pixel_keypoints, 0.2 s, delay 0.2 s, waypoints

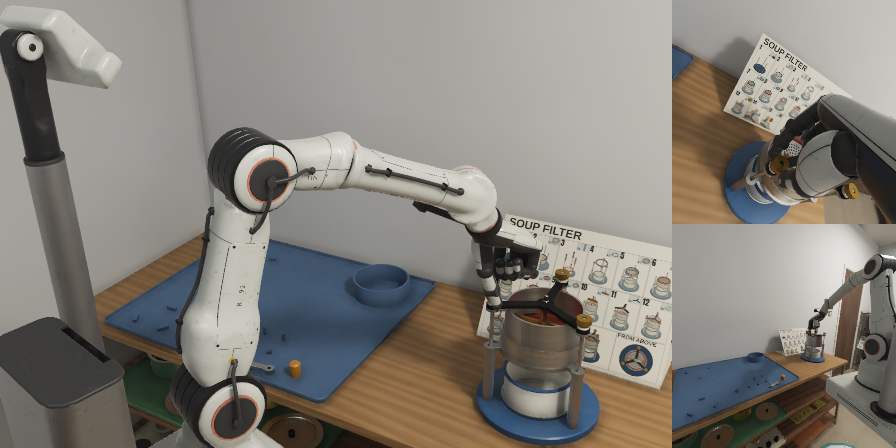R 311 135 1475, 4 91 41, 70 -32 63, 0, tips 5 50 176, 38 79 178, 9 63 99, -14 59 88, -31 58 80. Base. Camera 1036, -4 -90 -42

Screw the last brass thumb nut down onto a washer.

R659519499654604500659599500t515507498i493491495m500500498r500500499l501500499 B500499500
